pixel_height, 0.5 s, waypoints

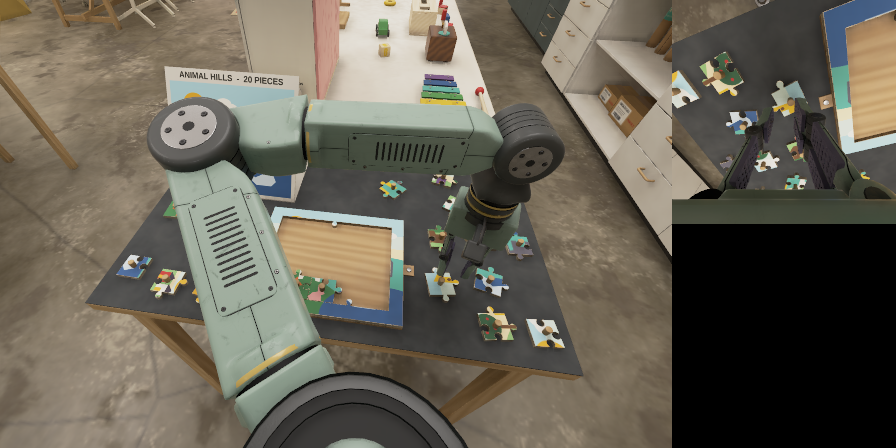R 208 455 302, -1 100 0, -90 -1 44, 26. Base. Camera 529, 0 75 66, 100 0 0

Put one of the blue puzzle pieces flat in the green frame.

R499265062501500499500 B500500500
